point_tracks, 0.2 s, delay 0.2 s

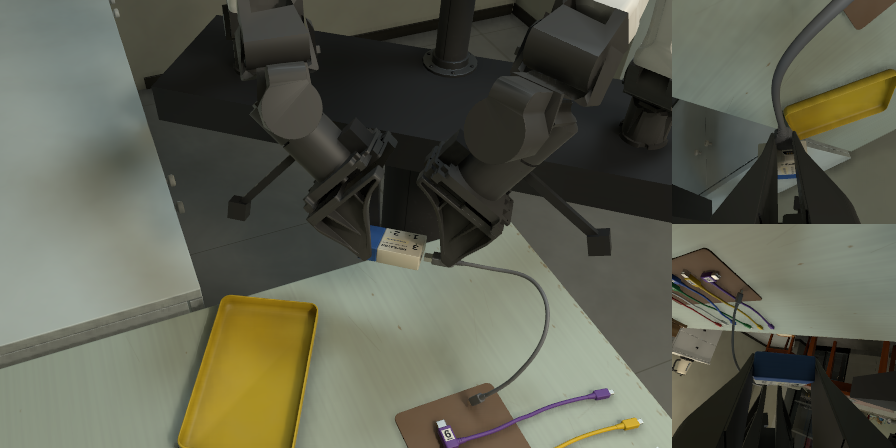R 35 18 772, 70 68 22, 26 -53 81, 45. L 129 33 742, -56 58 59, -29 53 -80, 13. Camera 690, 0 -71 -71
0: (290.3, 166.0, 0.745)
1: (358.6, 254.8, 0.745)
2: (371.1, 224.1, 0.798)
10: (531.8, 186.6, 0.672)
11: (449.5, 261.8, 0.729)
12: (454.0, 245.0, 0.756)

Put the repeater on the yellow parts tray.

0: (290.3, 166.0, 0.745)
1: (359.2, 253.6, 0.747)
2: (370.6, 225.2, 0.796)
10: (530.1, 186.9, 0.672)
11: (448.7, 259.4, 0.734)
12: (451.9, 247.7, 0.752)
